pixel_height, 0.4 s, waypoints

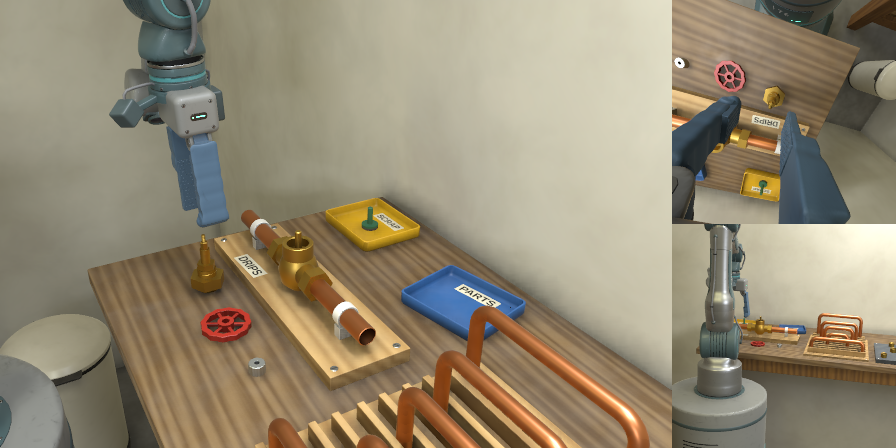R -173 342 727, 3 100 1, -49 1 87, 53. Camera 458, 0 46 89, 100 0 0

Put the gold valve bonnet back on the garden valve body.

R192201113499500503500
